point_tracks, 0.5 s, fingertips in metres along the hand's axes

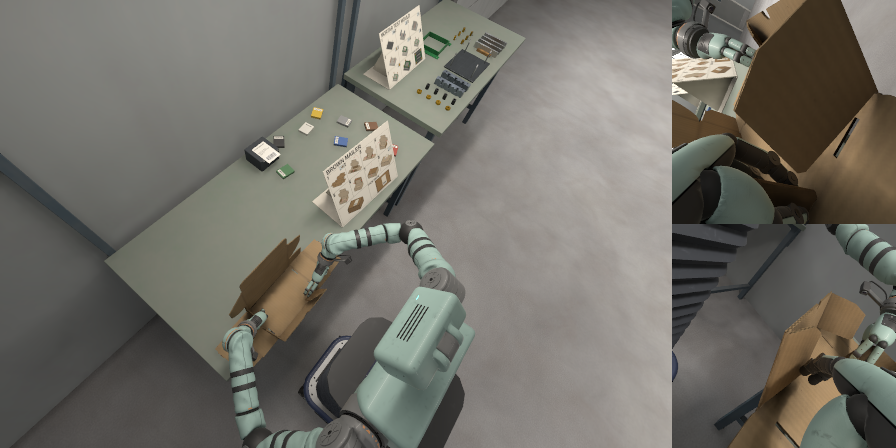R -73 234 1294, -13 50 86, -55 68 -48, 81, tips 13 -31 88, 17 110 90, 3 111 91. L -292 358 1199, -32 26 91, -62 67 -41, 0, tips 14 -33 104, 21 -43 101, 3 -44 97. Base. Camera 2045, 11 -48 -87
0: (319.4, 269.9, 1.192)
1: (323.8, 271.7, 1.319)
2: (309.4, 291.0, 1.270)
3 thumb: (0.013, -0.031, 0.088)
4 index: (0.017, 0.110, 0.090)
5 middle: (0.003, 0.111, 0.091)
10: (260.2, 319.2, 1.090)
11: (254.7, 321.0, 1.195)
12: (258.6, 316.8, 1.204)
13 thumb: (0.014, -0.033, 0.104)
14 index: (0.021, -0.043, 0.101)
15 middle: (0.003, -0.044, 0.097)
base: (0.000, 0.000, 0.000)

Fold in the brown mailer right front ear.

0: (326.9, 252.5, 1.212)
1: (331.6, 256.5, 1.338)
2: (315.6, 273.4, 1.292)
3 thumb: (0.013, -0.032, 0.088)
4 index: (0.018, 0.110, 0.090)
5 middle: (0.004, 0.111, 0.091)
10: (259.9, 319.8, 1.096)
11: (254.5, 321.7, 1.201)
12: (258.4, 317.5, 1.209)
13 thumb: (0.019, -0.059, 0.090)
14 index: (0.017, -0.032, 0.094)
15 middle: (0.004, -0.032, 0.091)
